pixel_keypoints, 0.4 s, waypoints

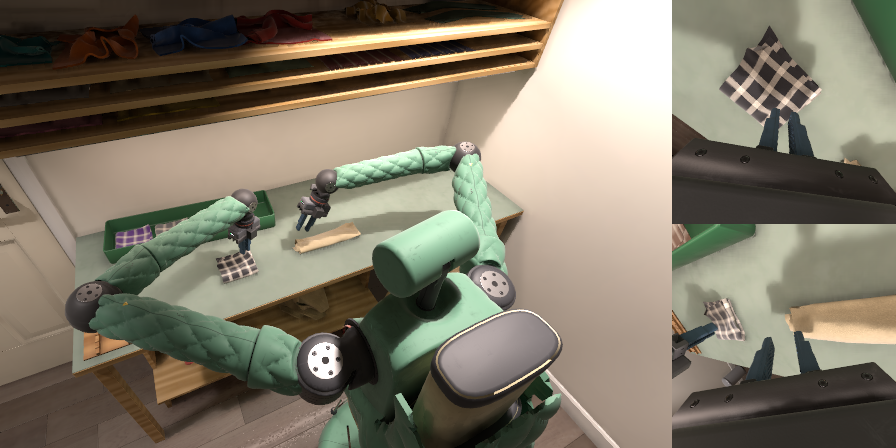R -123 13 1374, -46 78 43, 77 10 62, 29. L -328 90 1316, -13 78 62, 53 -47 71, 14. Base. Camera 1045, 4 -74 -68

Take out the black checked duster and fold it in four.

R480466500 L398500488403534491400540496 B500500500
